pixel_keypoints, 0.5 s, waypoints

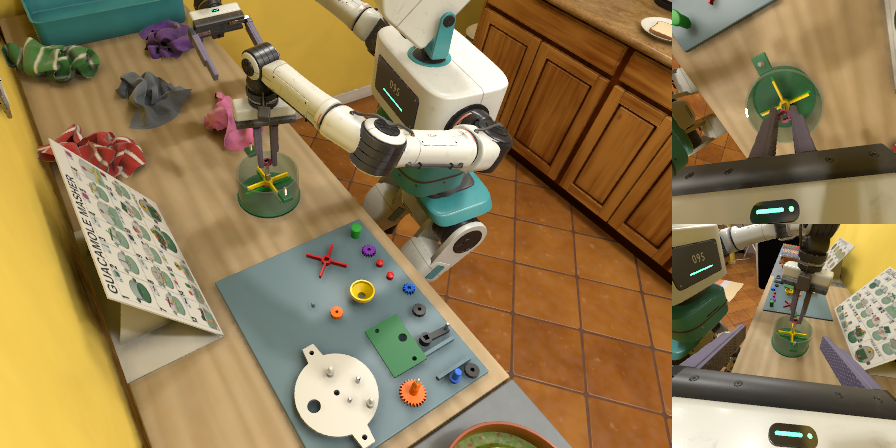R -235 -388 1187, 46 87 -16, -84 38 -39, 128. L -163 -151 1143, -6 65 75, -96 17 -22, 20. Base. Camera 893, 6 -66 -75

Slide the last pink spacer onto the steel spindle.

R384206500 L428362526427422525435420521 B500500500
